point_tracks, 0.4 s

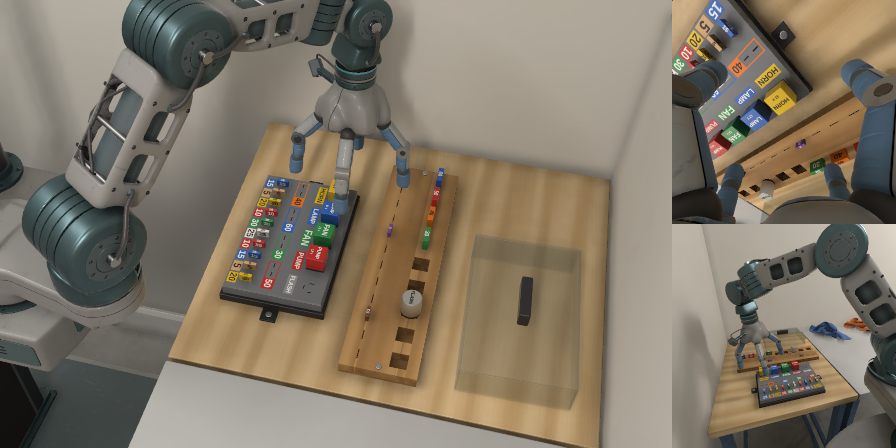R 21 -82 1314, -4 77 64, 99 14 -10, 147, tips 0 -83 157, 83 0 158, 0 83 158, -83 0 158. Base. Camera 1833, 1 -66 -75
0: (352.6, 102.9, 1.237)
1: (295.4, 162.8, 1.323)
2: (402.2, 177.0, 1.306)
3: (0.000, -0.083, 0.157)
4: (0.083, 0.000, 0.158)
5: (0.000, 0.083, 0.158)
6: (-0.083, 0.000, 0.158)
base: (0.000, 0.000, 0.000)

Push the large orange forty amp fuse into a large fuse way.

0: (366.6, 108.0, 1.235)
1: (322.2, 180.5, 1.300)
2: (405.5, 167.8, 1.326)
3: (0.000, -0.063, 0.157)
4: (0.066, 0.000, 0.157)
5: (0.000, 0.065, 0.157)
6: (-0.064, 0.000, 0.157)
